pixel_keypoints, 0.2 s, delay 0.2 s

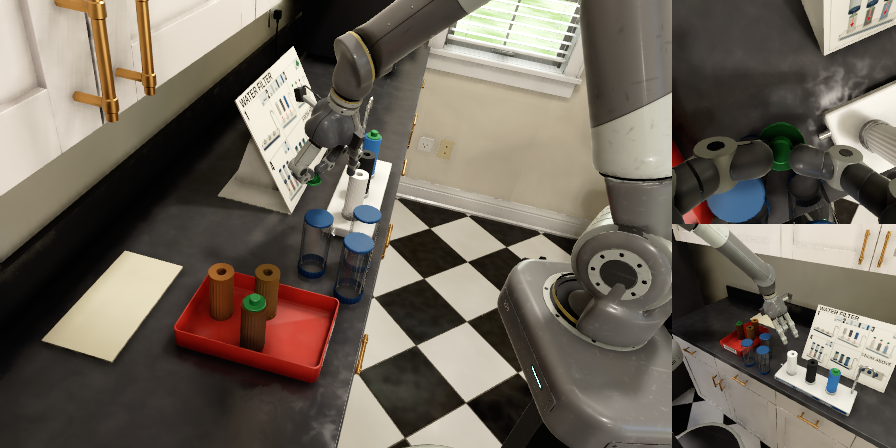R -46 -102 1015, -33 64 70, 63 -40 66, 10, tips 0 -20 158, 30 95 176, 0 14 160, -30 95 176. Camera 1640, 14 -79 -60

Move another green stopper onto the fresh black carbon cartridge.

R522332567499399565505395558t500504498i500500500m500493496r500500499
